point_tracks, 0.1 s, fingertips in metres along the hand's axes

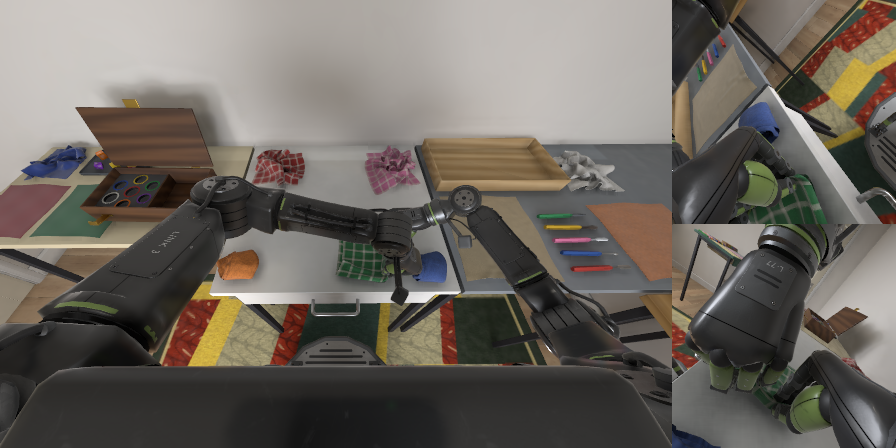R 141 55 632, -30 60 74, -95 -20 -23, 0, tips 14 36 125, 19 49 125, 4 51 125, -12 47 122, -27 49 110. L 139 126 582, -30 42 86, -95 -14 -27, 0, tips 14 -37 125, 20 -51 126, 4 -50 127, -13 -47 122, -28 -49 109. Base. Head 0 55. Camera 1363, 0 -57 -82
0: (408.2, 216.3, 0.543)
1: (388.2, 243.3, 0.635)
2: (381.8, 242.0, 0.630)
3 thumb: (0.014, 0.036, 0.125)
4 index: (0.019, 0.049, 0.125)
5 middle: (0.004, 0.051, 0.125)
6 ring: (-0.012, 0.047, 0.122)
7 little: (-0.027, 0.049, 0.110)
10: (416.9, 258.4, 0.479)
11: (385.1, 271.2, 0.579)
12: (392.0, 271.8, 0.584)
13 thumb: (0.014, -0.037, 0.125)
14 index: (0.020, -0.051, 0.126)
15 middle: (0.004, -0.050, 0.127)
16 ring: (-0.013, -0.047, 0.122)
17 little: (-0.028, -0.049, 0.109)
base: (0.000, 0.000, 0.000)
head: (-0.002, 0.961)

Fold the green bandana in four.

0: (412.2, 217.4, 0.548)
1: (391.6, 244.0, 0.640)
2: (385.3, 242.7, 0.635)
3 thumb: (0.017, 0.056, 0.118)
4 index: (0.019, 0.038, 0.121)
5 middle: (0.004, 0.047, 0.123)
7 little: (-0.027, 0.050, 0.110)
10: (421.3, 259.6, 0.483)
11: (388.9, 272.1, 0.583)
12: (395.8, 272.7, 0.589)
13 thumb: (0.017, -0.059, 0.117)
14 index: (0.020, -0.039, 0.121)
15 middle: (0.005, -0.043, 0.123)
head: (-0.004, 0.961)
